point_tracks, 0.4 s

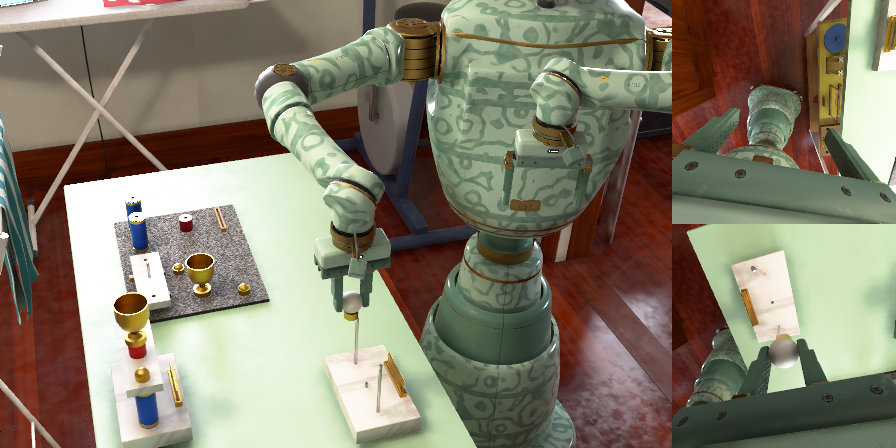R 25 123 1473, -1 81 59, -96 16 -24, 34. L 350 -44 1556, -1 82 58, -100 -4 3, 110. Base. Camera 1139, 1 -82 -58
0: (351.8, 240.0, 1.402)
1: (366.1, 296.4, 1.479)
2: (334.3, 302.6, 1.466)
10: (551.4, 135.4, 1.487)
11: (502.4, 195.6, 1.558)
12: (579.3, 198.5, 1.554)
base: (0.000, 0.000, 0.000)

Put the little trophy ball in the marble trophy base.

0: (368.4, 297.3, 1.427)
1: (378.8, 351.2, 1.502)
2: (353.4, 356.4, 1.491)
10: (551.4, 135.5, 1.487)
11: (502.3, 195.6, 1.558)
12: (579.2, 198.6, 1.554)
